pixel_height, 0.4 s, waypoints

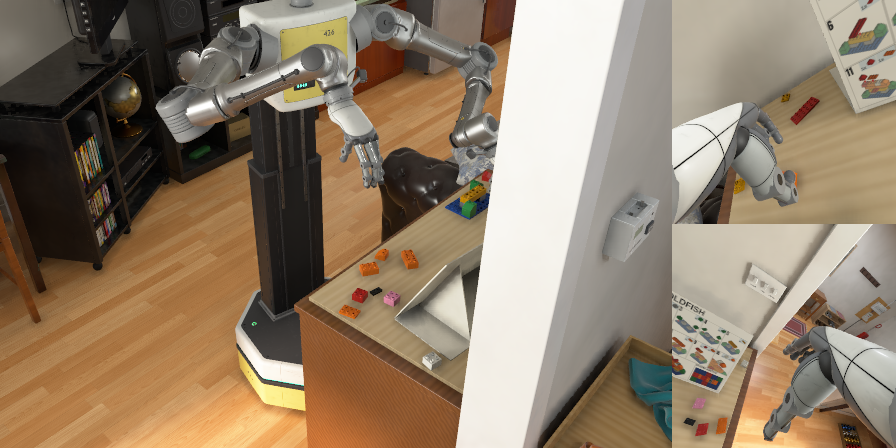R 44 731 1274, 0 100 0, 53 0 -85, 104, tips 9 -10 133, 25 112 135, 7 113 135, -11 113 131. L 495 1087 1688, 1 100 1, -85 0 53, 30, tips 14 -18 123, 16 -81 124, 6 -47 80, -11 -44 71. Base. Camera 1187, -1 57 82, 100 2 0

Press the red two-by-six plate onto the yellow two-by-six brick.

R360167456500500500500 L536216108499479500489t500492502i502512497m500500498r500500498 B500500500
